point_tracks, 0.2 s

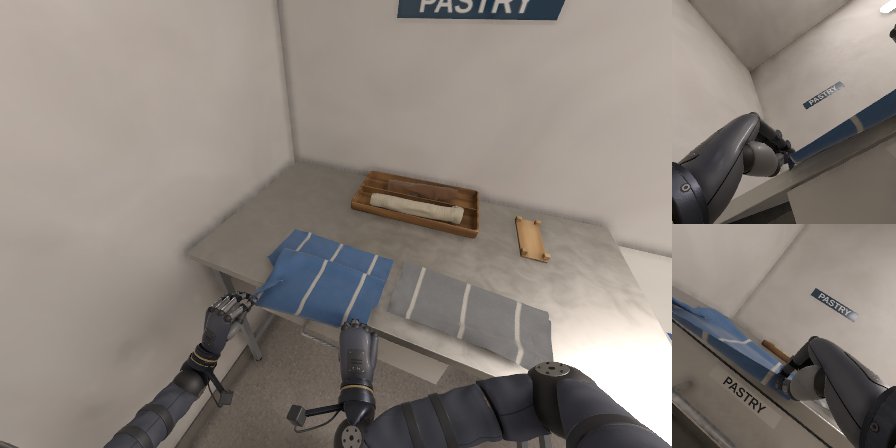R 31 241 602, 5 0 100, 4 -100 0, 0, tips 13 40 125, 17 51 126, 6 45 62, -10 43 56, -22 41 51. L -219 200 671, 52 -47 71, -5 82 58, 0, tips 13 -49 122, 23 -50 125, 4 -51 125, -13 -51 123, -29 -53 110. Base. Head 11 40. Camera 1450, 0 -77 -64
0: (348.7, 352.8, 0.482)
1: (348.3, 331.2, 0.602)
2: (348.7, 322.6, 0.602)
3: (0.013, 0.040, 0.125)
4: (0.017, 0.051, 0.126)
5: (0.006, 0.045, 0.062)
6: (-0.010, 0.043, 0.056)
7: (-0.022, 0.041, 0.051)
10: (209.9, 337.0, 0.585)
11: (250.7, 303.1, 0.676)
12: (249.7, 298.2, 0.665)
13: (0.013, -0.049, 0.122)
14: (0.023, -0.050, 0.125)
15: (0.004, -0.051, 0.125)
16: (-0.013, -0.051, 0.123)
17: (-0.029, -0.053, 0.110)
base: (0.000, 0.000, 0.000)
head: (0.200, 0.699)

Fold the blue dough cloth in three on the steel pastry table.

0: (348.8, 352.8, 0.482)
1: (348.4, 331.3, 0.602)
2: (348.8, 322.6, 0.602)
3: (0.019, 0.073, 0.109)
4: (0.023, 0.019, 0.109)
5: (0.007, 0.044, 0.063)
6: (-0.011, 0.042, 0.057)
7: (-0.021, 0.041, 0.052)
10: (209.7, 339.5, 0.587)
11: (251.6, 310.2, 0.690)
12: (247.9, 294.4, 0.652)
13: (0.015, -0.015, 0.125)
14: (0.022, -0.078, 0.126)
15: (0.004, -0.083, 0.127)
16: (-0.013, -0.080, 0.124)
17: (-0.029, -0.080, 0.110)
head: (0.198, 0.700)
